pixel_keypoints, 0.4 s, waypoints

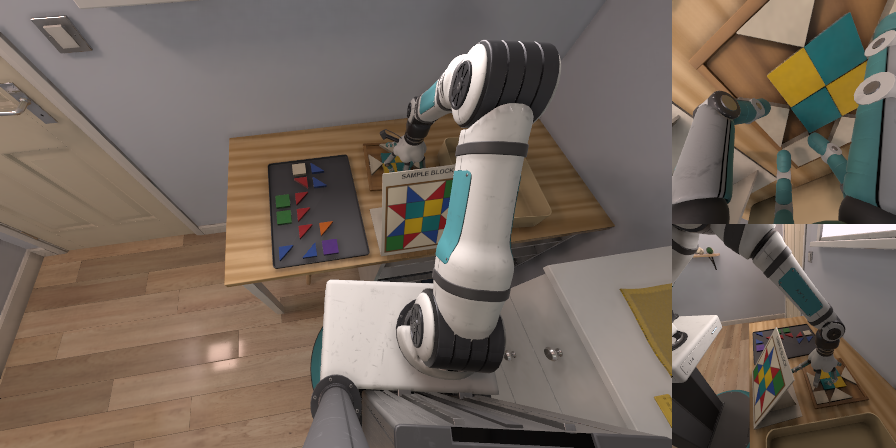R 239 -193 956, 0 46 89, 100 -8 3, 58, tips 0 -37 147, 111 -36 131, 22 30 147, -22 30 147, -111 -36 131. Base. Camera 818, 0 -46 -89

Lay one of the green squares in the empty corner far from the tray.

R528386484515423485533421486i503499497m500500500r500501500l499499499 B500500500
